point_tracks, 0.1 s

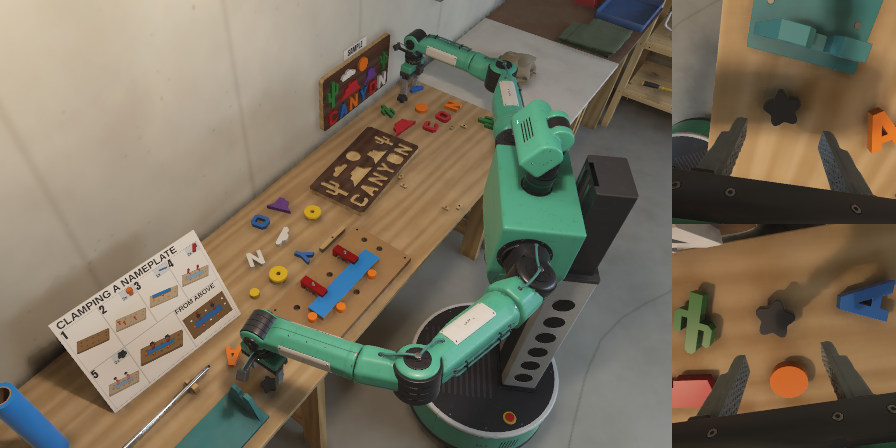R 304 -565 2256, -1 67 75, 60 -59 54, 70. L -178 381 1415, -1 67 75, -82 -43 37, 69. Base. Camera 1397, 0 -66 -75
0: (412.1, 60.0, 2.166)
1: (403.0, 90.9, 2.232)
2: (414.4, 80.9, 2.280)
10: (262.0, 347.1, 1.326)
11: (252.9, 361.2, 1.432)
12: (279.7, 379.5, 1.398)
base: (0.000, 0.000, 0.000)

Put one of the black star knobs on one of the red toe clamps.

0: (412.2, 60.0, 2.167)
1: (403.0, 90.9, 2.232)
2: (414.5, 80.9, 2.280)
10: (262.2, 348.1, 1.328)
11: (253.1, 362.0, 1.434)
12: (279.8, 380.4, 1.401)
